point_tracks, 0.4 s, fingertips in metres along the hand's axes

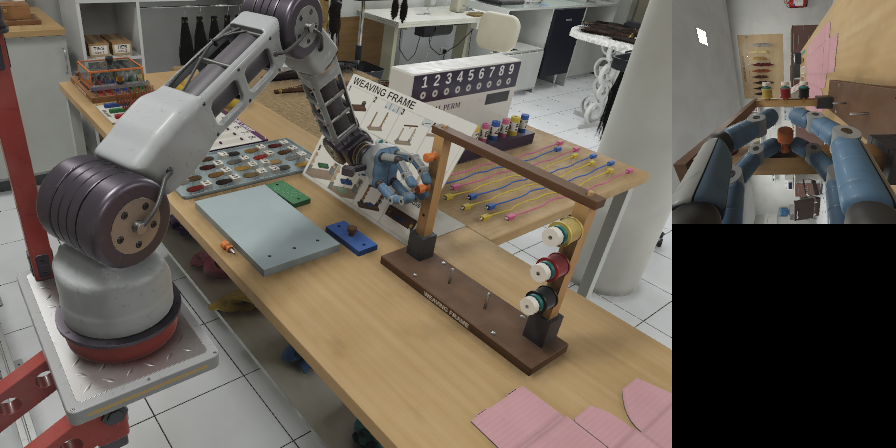R 157 -71 1056, 55 45 -70, -7 86 50, 10, tips 19 -13 147, 18 13 147, -18 14 147, -18 -12 146. Base. Camera 648, 8 -86 -51
0: (378.5, 163.2, 1.141)
1: (416.8, 179.4, 1.049)
2: (414.5, 193.3, 1.063)
3 thumb: (0.019, -0.013, 0.147)
4 index: (0.018, 0.013, 0.147)
5 middle: (-0.018, 0.014, 0.147)
6 ring: (-0.018, -0.012, 0.146)
base: (0.000, 0.000, 0.000)

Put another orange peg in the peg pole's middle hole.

0: (379.3, 163.3, 1.141)
1: (417.9, 178.5, 1.048)
2: (415.3, 194.3, 1.065)
3 thumb: (0.019, -0.015, 0.147)
4 index: (0.018, 0.015, 0.147)
5 middle: (-0.018, 0.016, 0.147)
6 ring: (-0.018, -0.015, 0.147)
